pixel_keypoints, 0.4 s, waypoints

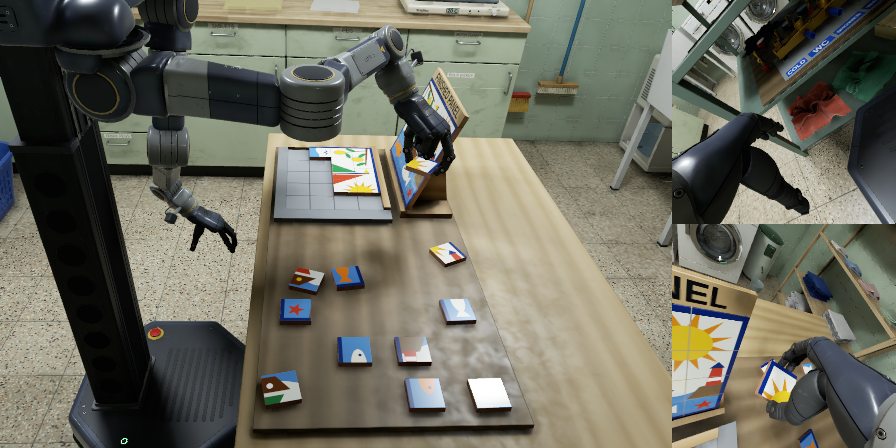R 178 -124 1097, -5 81 58, 83 36 -43, 51, tips 15 13 124, 24 79 126, 6 79 125, -10 43 56, -22 42 51. L -368 72 1632, -5 81 59, -100 -1 -7, 96, tips 15 12 123, 21 -106 124, 4 -106 125, -13 -107 122, -28 -104 102. Base. Camera 1541, 5 -81 -59

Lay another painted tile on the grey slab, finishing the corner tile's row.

R552361581542426580552446572t501512499i499493499m500494499r500500500l500500500 L373486500357534500396535500 B500500500
